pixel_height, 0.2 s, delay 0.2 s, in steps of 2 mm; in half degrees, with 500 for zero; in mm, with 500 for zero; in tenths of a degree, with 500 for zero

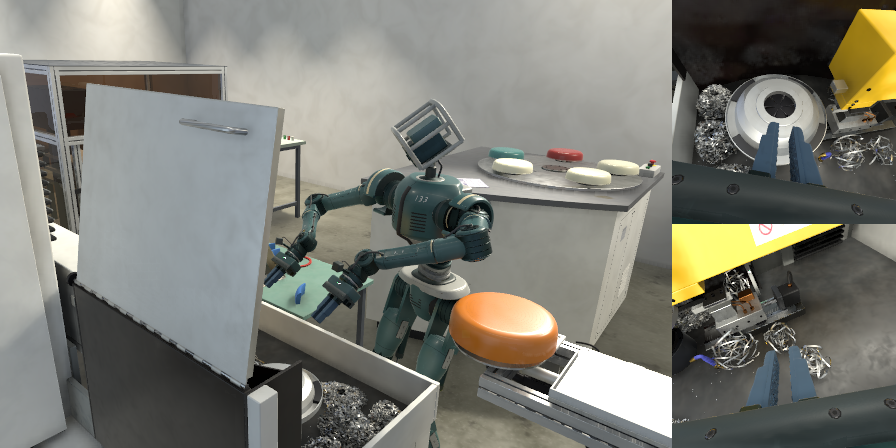R -221 793 1676, -64 59 -49, -60 0 80, 13. L -28 698 1267, -65 63 -41, -50 4 86, 13. Base. Camera 1747, 1 32 95, 100 -3 0

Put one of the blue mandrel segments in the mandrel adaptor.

R267282477500500500500 L317316524500501500500 B477496467
